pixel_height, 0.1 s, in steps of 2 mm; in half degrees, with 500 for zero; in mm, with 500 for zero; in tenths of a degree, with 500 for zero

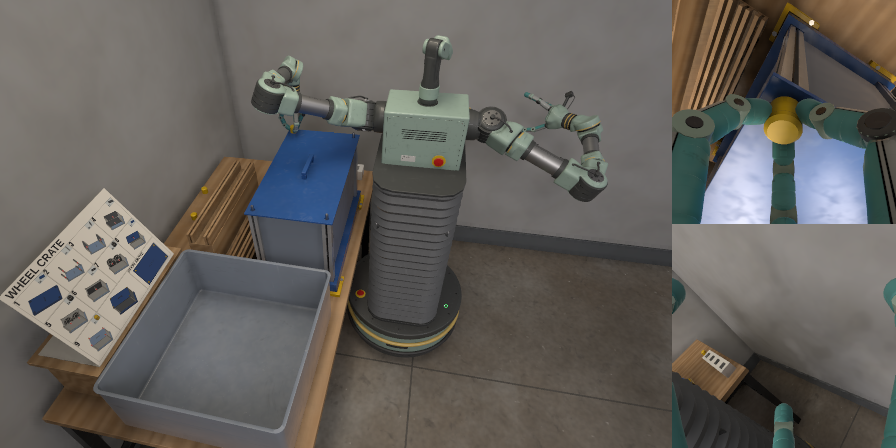R 756 850 1567, -55 13 82, 48 86 18, 142, tips 0 -82 146, 71 41 146, -71 41 146. L -194 893 1543, -5 100 -6, 66 8 75, 21, tips 0 18 145, 16 -9 145, -16 -10 144. Base. Camera 1892, -2 68 73, 100 3 0

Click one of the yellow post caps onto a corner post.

R530109521500500500500t500499501i500500500m500500500 L293126500500500500499t500501500i501500500m499499500
